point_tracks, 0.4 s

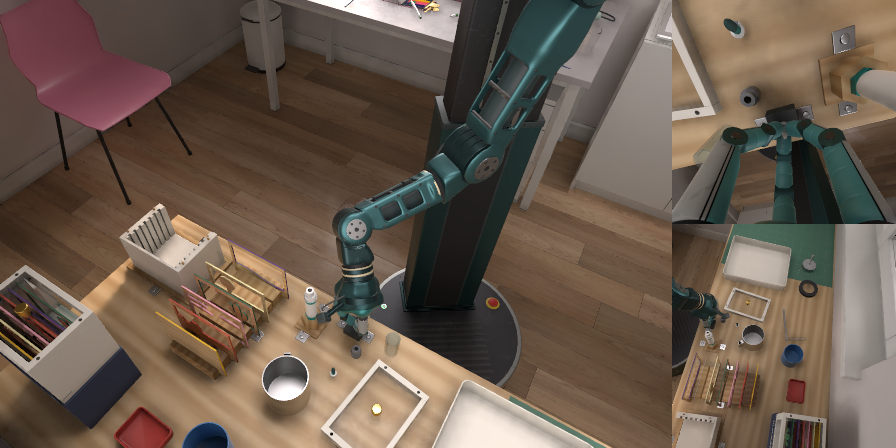R 45 208 1037, 0 65 76, -20 -74 64, 3, tips 0 -10 152, 9 5 152, -8 4 152. Base. Camera 959, 0 -65 -76
0: (357.7, 289.7, 0.946)
1: (357.1, 325.0, 1.030)
2: (354.7, 315.7, 1.045)
3: (0.000, -0.010, 0.152)
4: (0.009, 0.005, 0.152)
5: (-0.008, 0.004, 0.152)
base: (0.000, 0.000, 0.000)

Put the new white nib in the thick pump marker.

0: (357.9, 286.1, 0.937)
1: (357.1, 321.5, 1.021)
2: (354.9, 313.3, 1.034)
3: (0.000, 0.001, 0.146)
4: (-0.005, -0.003, 0.144)
5: (0.006, -0.003, 0.144)
